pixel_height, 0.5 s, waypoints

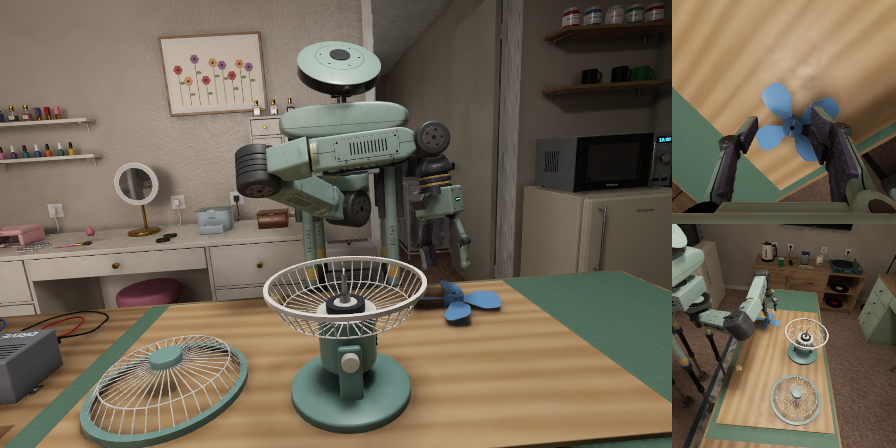R 212 239 710, 9 98 -17, -72 18 66, 65. Base. Camera 366, -1 21 98, 100 6 0

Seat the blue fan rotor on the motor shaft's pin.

R453275079519488511500
